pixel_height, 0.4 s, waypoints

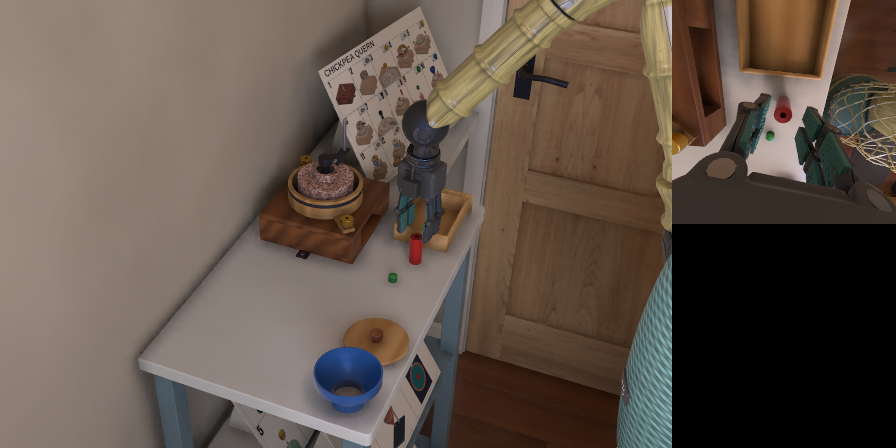R 163 1064 1411, 0 100 1, 82 0 -57, 44. Camera 1158, 0 60 80, 100 0 0

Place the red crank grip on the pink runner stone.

R416238058499499501500
